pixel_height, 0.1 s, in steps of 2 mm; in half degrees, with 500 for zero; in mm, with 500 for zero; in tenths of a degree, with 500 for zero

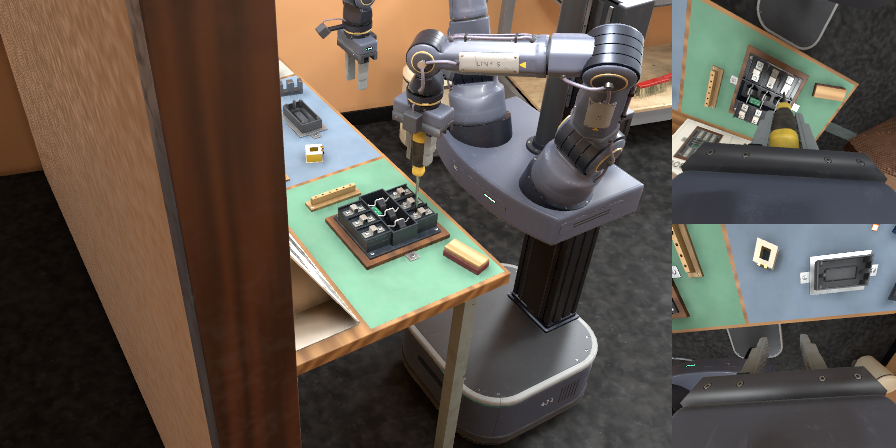R 46 887 1599, 0 100 0, -48 0 88, 45. L 163 848 1223, 0 100 0, 76 0 -65, 29. Base. Camera 1915, 0 64 77, 100 0 0

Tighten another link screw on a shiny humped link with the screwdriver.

R355079514 L419154534500450500471
